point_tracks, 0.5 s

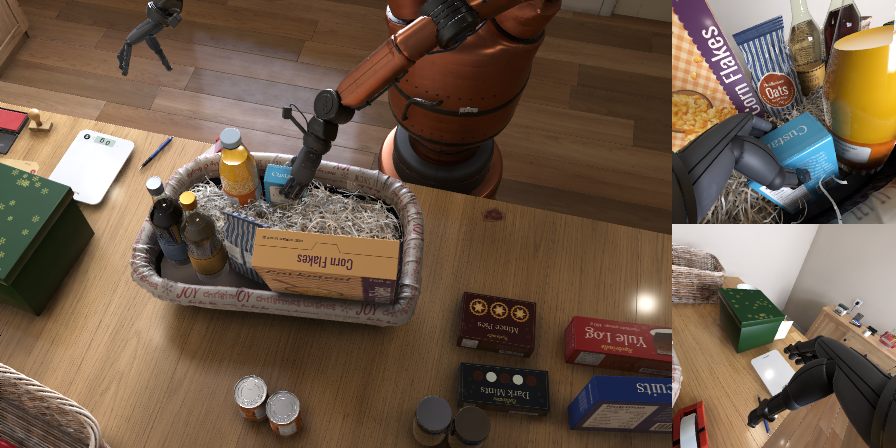R -432 -354 1596, 6 84 54, -99 10 -4, 81, tips 13 -10 103, 18 89 104, 3 90 105, -11 90 102. L -115 -88 1590, -47 43 77, 12 -84 53, 35, tips 13 -8 104, 18 -56 106, 3 -56 106, -11 -57 102. Camera 1510, -2 -53 -85
0: (134.3, 15.5, 1.532)
1: (167.7, 66.1, 1.598)
2: (123.4, 70.1, 1.594)
3: (0.013, -0.010, 0.103)
4: (0.018, 0.089, 0.104)
5: (0.003, 0.090, 0.105)
6: (-0.011, 0.090, 0.102)
10: (307.8, 158.2, 1.497)
11: (286.4, 174.7, 1.605)
12: (282.6, 194.4, 1.575)
13: (0.013, -0.008, 0.104)
14: (0.018, -0.056, 0.106)
15: (0.003, -0.056, 0.106)
16: (-0.011, -0.057, 0.102)

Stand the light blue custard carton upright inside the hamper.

0: (134.3, 15.5, 1.531)
1: (167.8, 66.1, 1.598)
2: (123.5, 70.1, 1.594)
10: (310.6, 158.6, 1.498)
11: (290.2, 168.6, 1.615)
12: (284.0, 201.5, 1.566)
13: (0.013, 0.005, 0.105)
14: (0.018, -0.083, 0.105)
15: (0.003, -0.079, 0.106)
16: (-0.011, -0.084, 0.102)
